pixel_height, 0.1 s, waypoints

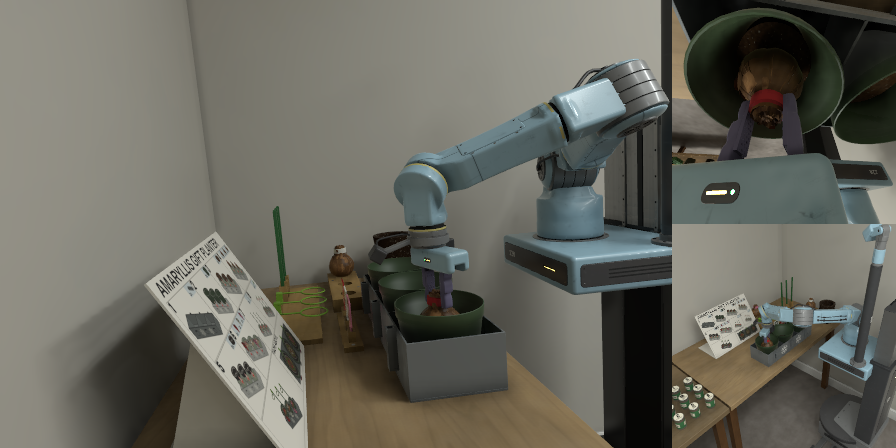R 145 232 750, 1 100 0, -41 0 91, 33. Base. Camera 369, -1 12 99, 100 9 0

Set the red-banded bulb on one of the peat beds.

R431296133499500501513 B500501500
